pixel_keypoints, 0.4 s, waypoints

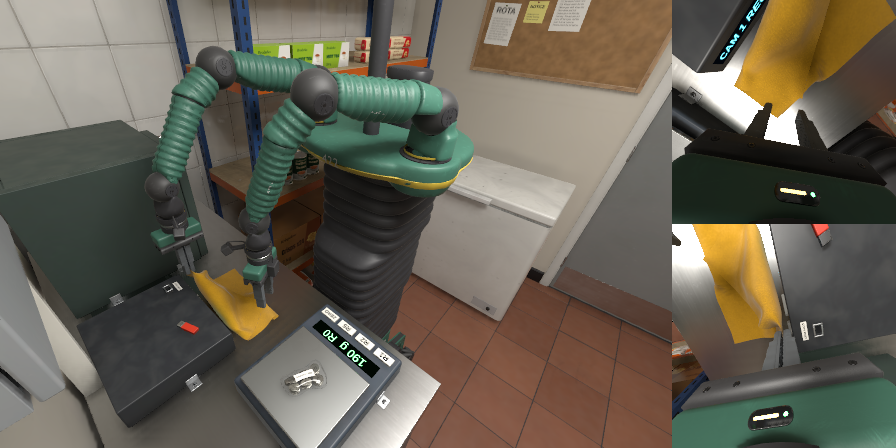R -421 126 866, -4 82 57, -68 40 -62, 2. L -201 205 860, -4 82 57, 22 -55 81, 42. Base. Camera 742, 4 -82 -58

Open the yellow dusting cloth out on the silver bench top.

R336513492350562489345566495 L424559500 B500500500
